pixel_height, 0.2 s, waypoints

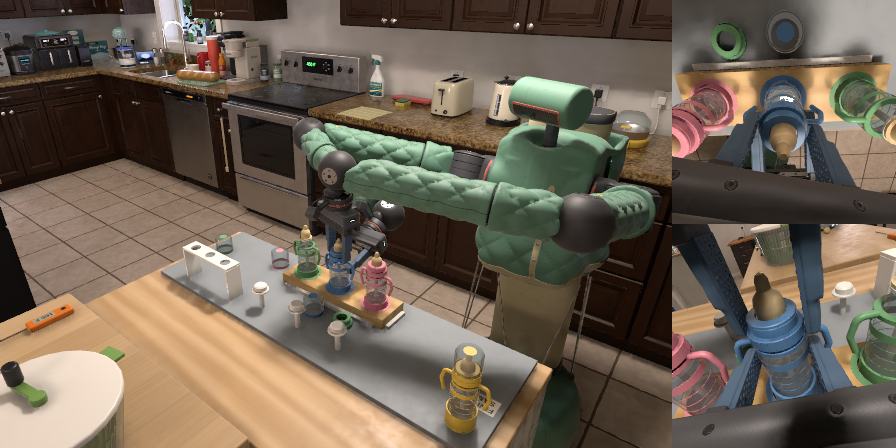R 5 619 1010, -62 30 -73, -76 0 65, 50. L -1 579 1003, 0 100 0, -56 0 83, 52. Base. Camera 721, -1 45 89, 100 1 0

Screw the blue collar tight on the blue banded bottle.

R341263102500498500512 L338250143500502500506 B500500500
